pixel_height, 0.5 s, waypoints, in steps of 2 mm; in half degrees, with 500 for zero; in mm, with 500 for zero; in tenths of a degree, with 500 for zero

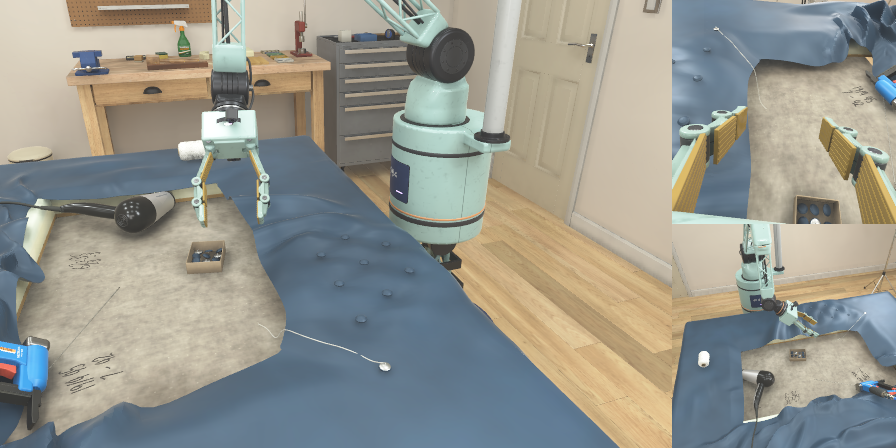R -221 454 980, 9 63 -77, -99 1 -12, 105. Base. Camera 1375, 0 44 90, 100 1 0

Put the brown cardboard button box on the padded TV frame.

R207212441503500501505 B500500500
